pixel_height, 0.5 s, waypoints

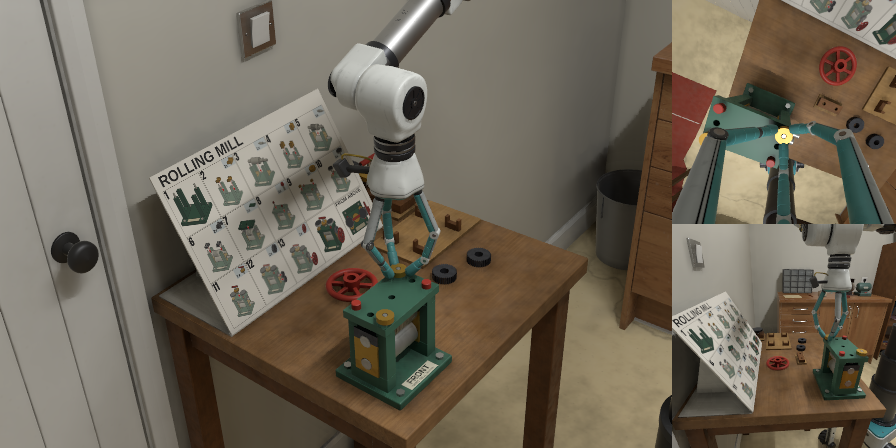R 50 814 1137, 0 100 -1, 73 0 68, 20, tips 0 -17 198, 14 7 198, -15 8 198. Base. Camera 972, -3 54 84, 100 6 0

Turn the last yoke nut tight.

R397267159500531500484t500517494i473491489m525485489 B500500500
